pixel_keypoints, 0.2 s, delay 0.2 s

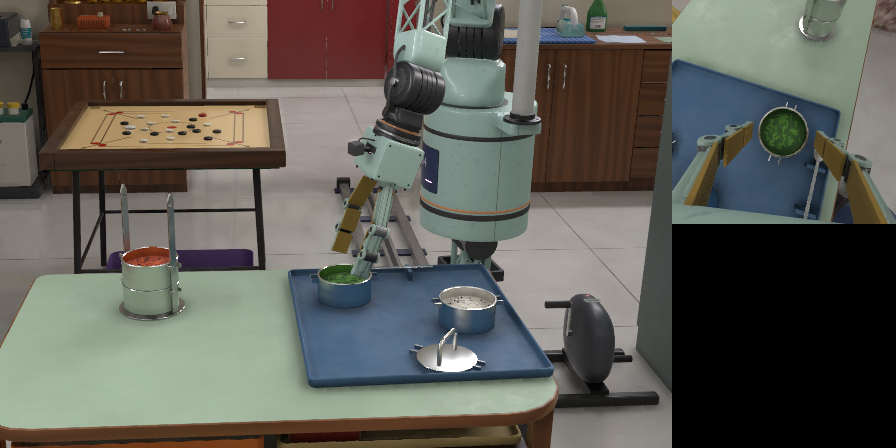R 30 59 1892, -34 91 22, -29 -33 90, 118. Base. Camera 785, 1 -94 -34

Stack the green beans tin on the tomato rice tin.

R530485504520590504498551504 B500500500
